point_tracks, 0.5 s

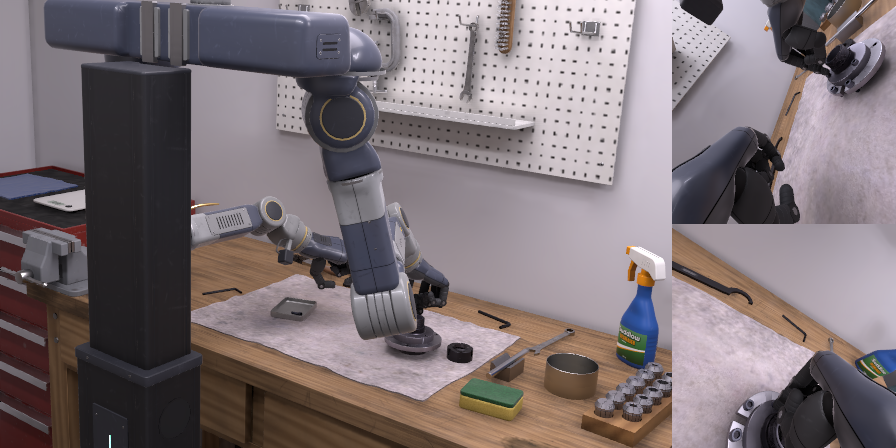R 162 183 1730, -5 97 26, 78 -12 62, 0, tips 21 44 80, 17 47 124, 6 44 74, -10 40 66, -22 39 60. L 10 132 1854, 20 80 56, -97 23 2, 8, tips 17 -30 106, 18 -64 108, 7 -43 74, -10 -40 66, -21 -39 60. Base. Camera 677, 4 -97 -26
0: (421.4, 257.6, 1.699)
1: (413.3, 316.4, 1.724)
2: (420.6, 314.5, 1.736)
3: (0.021, 0.044, 0.080)
4: (0.017, 0.047, 0.124)
5: (0.006, 0.044, 0.074)
6: (-0.010, 0.040, 0.066)
7: (-0.022, 0.039, 0.060)
10: (328.0, 240.7, 1.786)
11: (333.3, 286.8, 1.854)
12: (346.2, 283.8, 1.853)
13: (0.017, -0.030, 0.106)
14: (0.018, -0.064, 0.108)
15: (0.007, -0.043, 0.074)
16: (-0.010, -0.040, 0.066)
17: (-0.021, -0.039, 0.060)
base: (0.000, 0.000, 0.000)

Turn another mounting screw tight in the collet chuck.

0: (421.0, 261.2, 1.704)
1: (411.4, 317.9, 1.738)
2: (421.1, 319.7, 1.731)
4: (0.015, 0.055, 0.127)
10: (328.9, 240.9, 1.787)
11: (333.9, 287.0, 1.855)
12: (347.0, 283.9, 1.854)
14: (0.018, -0.063, 0.108)
